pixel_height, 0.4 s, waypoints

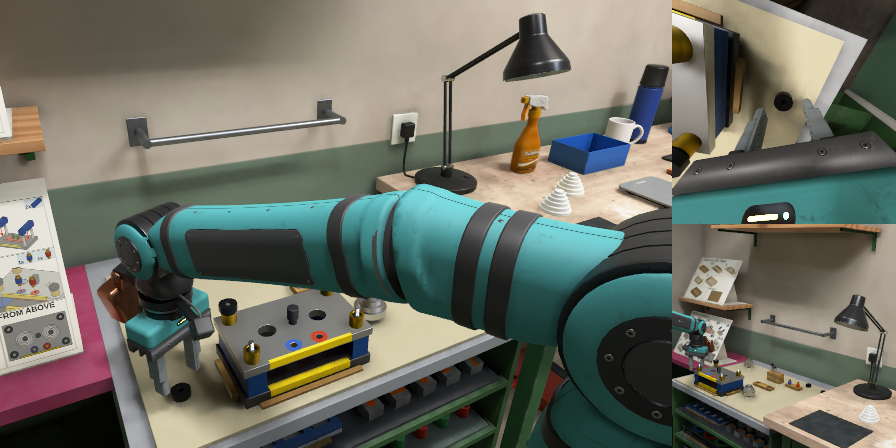R -213 544 565, 1 100 0, -51 0 -86, 50. Camera 601, 2 45 89, 100 -4 0

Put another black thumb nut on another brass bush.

R179388025
